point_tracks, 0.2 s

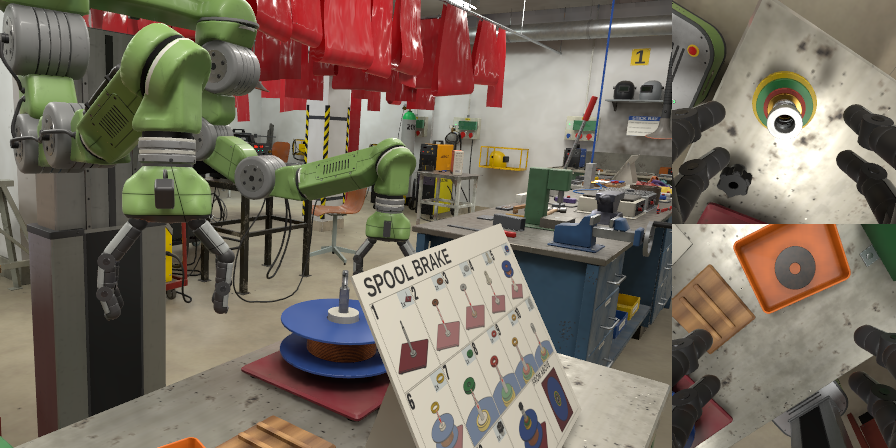R -187 85 612, -2 100 9, -96 0 -28, 96, tips 18 -56 146, 18 56 147, -18 56 147, -18 -56 146. L 103 119 1165, -5 98 18, 99 8 -14, 80, tips 19 48 147, 18 -48 147, -18 -48 147, -18 48 147. Base. Camera 1254, 5 -98 -18
0: (166.8, 191.5, 0.601)
1: (220.0, 297.2, 0.628)
2: (111.4, 301.5, 0.595)
3: (0.018, -0.056, 0.146)
4: (0.018, 0.056, 0.147)
5: (-0.018, 0.056, 0.147)
6: (-0.018, -0.056, 0.146)
10: (387.4, 223.7, 1.143)
11: (407.1, 281.4, 1.159)
12: (360.1, 277.1, 1.172)
13: (0.019, 0.048, 0.147)
14: (0.018, -0.048, 0.147)
15: (-0.018, -0.048, 0.147)
16: (-0.018, 0.048, 0.147)
base: (0.000, 0.000, 0.000)

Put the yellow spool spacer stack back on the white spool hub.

0: (167.1, 191.5, 0.601)
1: (220.4, 297.2, 0.628)
2: (111.7, 301.6, 0.595)
5: (-0.018, 0.056, 0.146)
10: (386.3, 242.6, 1.150)
11: (405.2, 299.6, 1.165)
12: (360.1, 295.3, 1.178)
13: (0.019, 0.045, 0.147)
14: (0.018, -0.045, 0.147)
15: (-0.018, -0.045, 0.147)
16: (-0.018, 0.045, 0.147)
